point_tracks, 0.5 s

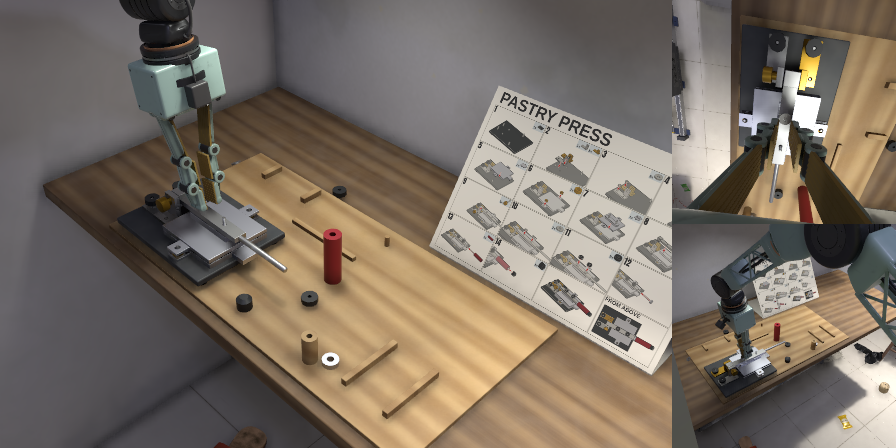R -223 -53 1292, 12 86 50, 71 -43 56, 18. Base. Camera 844, 0 -80 -60
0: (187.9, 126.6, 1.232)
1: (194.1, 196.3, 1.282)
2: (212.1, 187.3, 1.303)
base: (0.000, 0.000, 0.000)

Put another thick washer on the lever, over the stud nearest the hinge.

0: (188.7, 133.3, 1.239)
1: (196.3, 201.5, 1.291)
2: (211.3, 194.0, 1.308)
